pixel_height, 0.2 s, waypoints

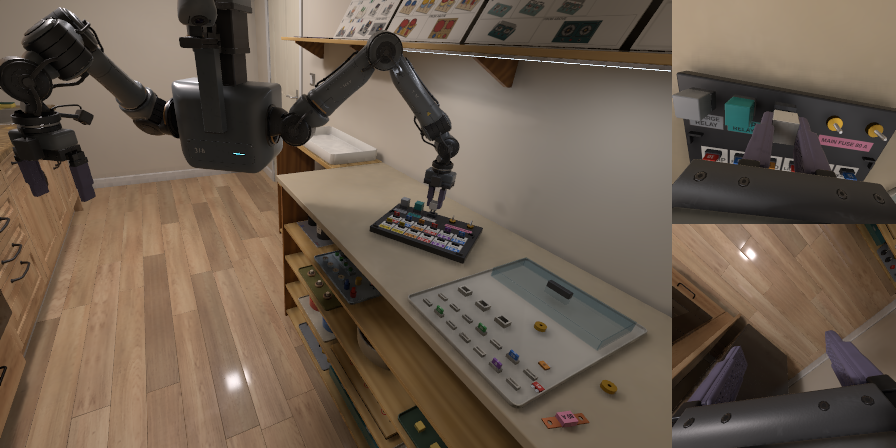R -536 292 635, 0 100 0, 99 0 -13, 94. L 378 495 1110, 0 100 0, 83 0 -56, 27. Base. Camera 572, 2 47 88, 100 -5 0

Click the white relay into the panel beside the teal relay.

R062190279 L434202077500500500473 B500500500
